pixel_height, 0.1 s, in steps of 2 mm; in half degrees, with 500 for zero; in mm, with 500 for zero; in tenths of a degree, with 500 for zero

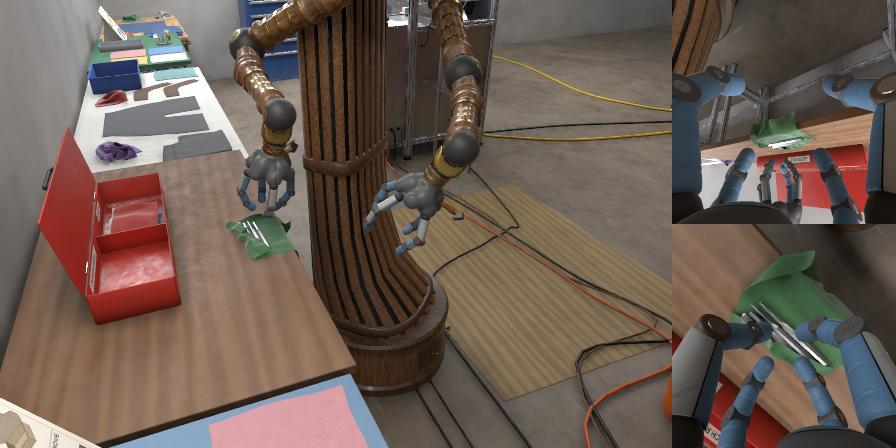R -222 652 1222, -25 96 15, 27 22 -94, 44, tips 0 -32 179, 31 0 179, 0 32 178, -31 0 178. L 115 667 1105, -55 82 16, 36 40 -84, 119, tips 0 70 179, 70 0 179, 0 -69 179, -69 0 179. Base. Camera 1599, -2 51 86, 100 3 0

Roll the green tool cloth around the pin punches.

R255208470495491489511t500495500i506500500m500505500r494500500 L388227466500500500501t500500500i500500500m500500500r500500500 B500500500
